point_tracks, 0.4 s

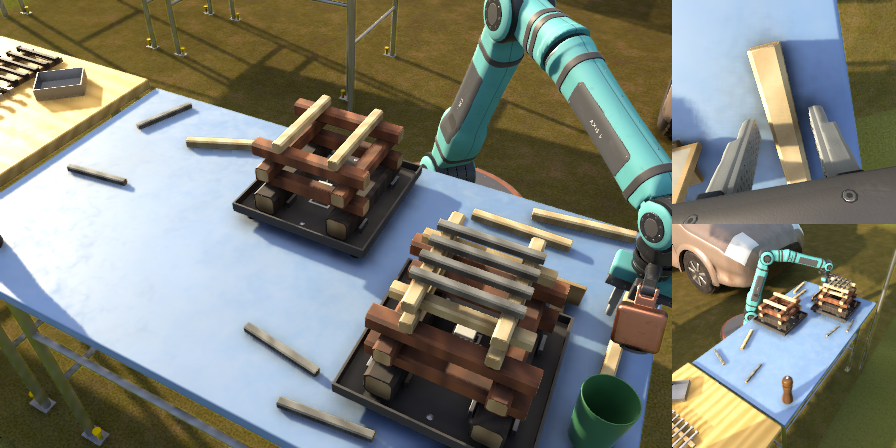R 521 161 1036, 0 73 68, 85 35 -38, 42. Base. Camera 849, -1 -73 -68
0: (650.3, 267.3, 0.955)
1: (607.8, 305.9, 1.048)
2: (643.9, 320.1, 1.025)
base: (0.000, 0.000, 0.000)

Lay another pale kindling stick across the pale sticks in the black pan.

0: (648.2, 270.4, 0.960)
1: (606.2, 308.6, 1.053)
2: (642.1, 322.8, 1.030)
